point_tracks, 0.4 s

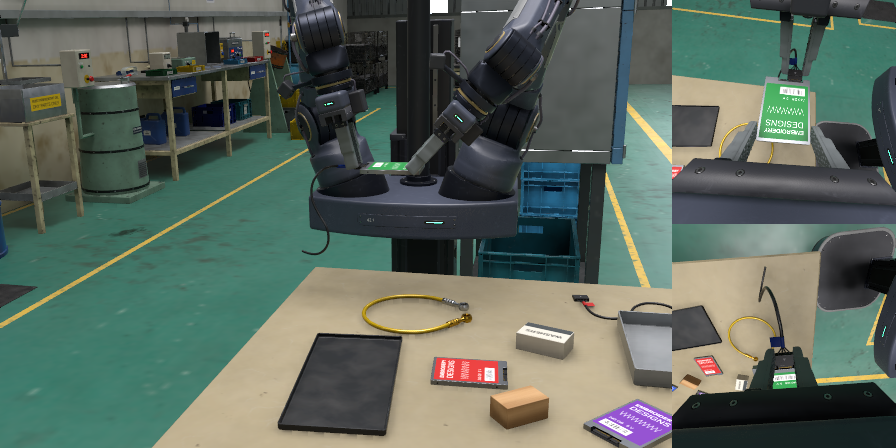R 30 -110 1265, 25 94 22, 24 -28 93, 23. L 136 -105 1228, -63 69 35, 23 -27 94, 69. Base. Camera 1249, -3 -96 -27
0: (334.5, 90.6, 1.239)
1: (349.4, 161.5, 1.246)
2: (354.9, 156.6, 1.285)
10: (466.1, 106.5, 1.185)
11: (419.8, 155.5, 1.269)
12: (413.0, 165.5, 1.186)
base: (0.000, 0.000, 0.000)

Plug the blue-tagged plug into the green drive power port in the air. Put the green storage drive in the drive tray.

0: (341.6, 90.5, 1.236)
1: (358.0, 160.2, 1.253)
2: (360.5, 157.9, 1.271)
10: (465.7, 106.6, 1.186)
11: (418.9, 156.0, 1.265)
12: (412.9, 164.9, 1.191)
